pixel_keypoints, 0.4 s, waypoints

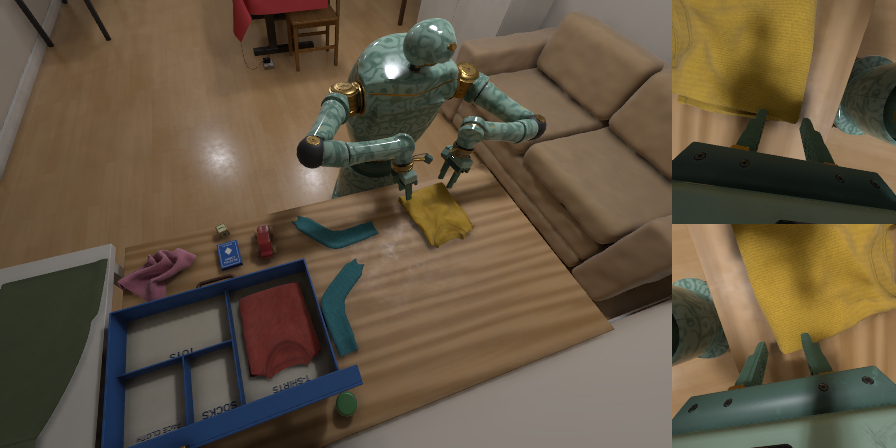R 255 -118 1119, 22 61 76, 31 69 -65, 47. L 418 -165 1157, -17 71 69, -31 -70 64, 47. Base. Camera 1677, 4 -54 -84

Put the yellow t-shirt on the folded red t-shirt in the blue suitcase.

R565423519563451517570468518 L616400521598432519607448520 B500500500
